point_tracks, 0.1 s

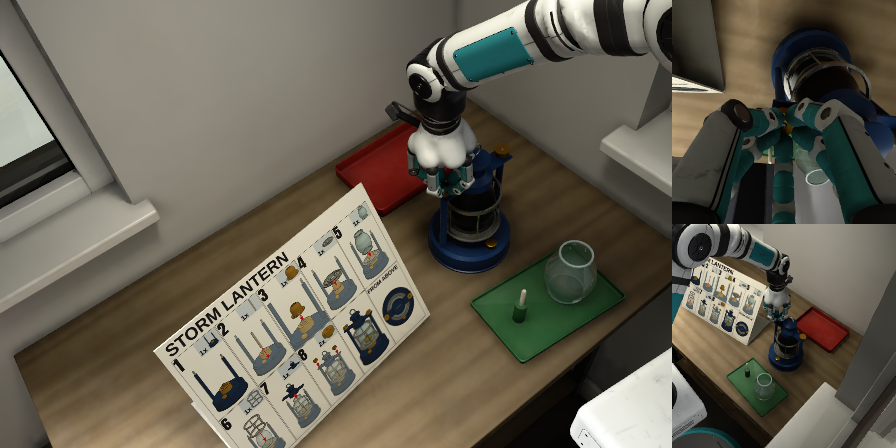R 184 -70 1096, 17 57 81, 98 0 -20, 13, tips 0 -13 146, 15 -5 146, 9 12 146, -9 12 146, -11 -4 144. Base. Camera 1065, -12 -61 -78
0: (440.6, 134.0, 0.999)
1: (433.1, 182.0, 1.099)
2: (453.0, 181.7, 1.093)
3: (0.000, -0.013, 0.146)
4: (0.015, -0.005, 0.146)
5: (0.009, 0.012, 0.146)
6: (-0.009, 0.012, 0.146)
7: (-0.011, -0.004, 0.144)
base: (0.000, 0.000, 0.000)

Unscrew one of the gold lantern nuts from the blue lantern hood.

0: (441.0, 138.3, 1.006)
1: (437.8, 188.0, 1.101)
2: (450.3, 183.1, 1.103)
3: (0.000, -0.009, 0.143)
4: (0.006, -0.002, 0.141)
5: (0.004, 0.006, 0.141)
6: (-0.004, 0.005, 0.141)
7: (-0.007, -0.003, 0.142)
